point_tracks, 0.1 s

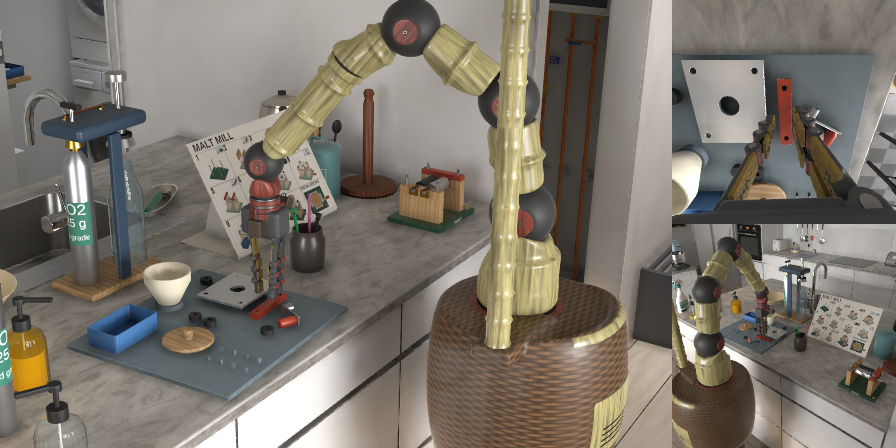R -147 131 2208, 0 93 36, 88 17 -44, 27. Base. Camera 990, 0 -93 -36
0: (264.7, 232.2, 2.164)
1: (256.6, 282.2, 2.218)
2: (275.5, 286.6, 2.197)
base: (0.000, 0.000, 0.000)

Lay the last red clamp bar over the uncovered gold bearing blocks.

0: (265.3, 237.4, 2.167)
1: (257.3, 287.2, 2.221)
2: (276.1, 291.6, 2.200)
